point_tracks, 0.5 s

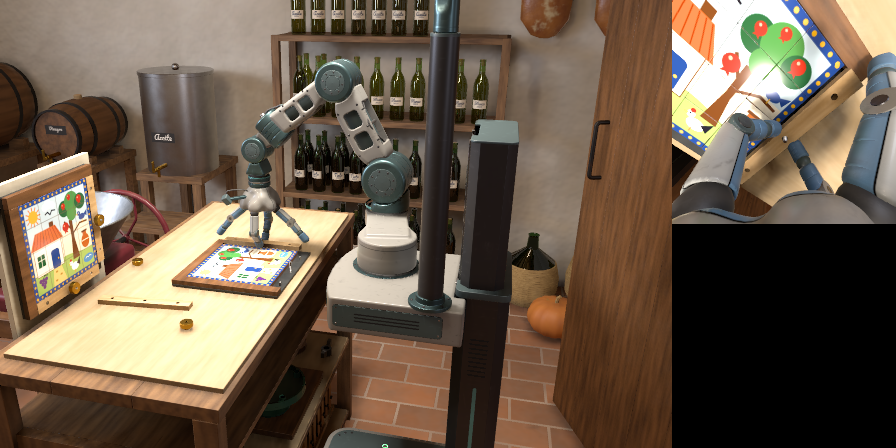R -206 45 1712, 0 94 34, 25 -33 91, 20, tips 0 -18 156, 123 0 138, 0 21 157, -125 0 136. Base. Camera 1510, 0 -94 -35
0: (259.2, 198.1, 1.671)
1: (258.5, 241.8, 1.694)
2: (263.5, 236.7, 1.730)
3: (0.000, -0.018, 0.156)
4: (0.123, 0.000, 0.138)
5: (0.000, 0.021, 0.157)
6: (-0.125, 0.000, 0.136)
base: (0.000, 0.000, 0.000)

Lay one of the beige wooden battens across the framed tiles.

0: (259.1, 194.2, 1.667)
1: (256.7, 239.7, 1.679)
2: (265.0, 231.4, 1.738)
3: (0.000, -0.033, 0.157)
4: (0.124, 0.000, 0.138)
5: (0.000, 0.034, 0.157)
6: (-0.125, 0.000, 0.137)
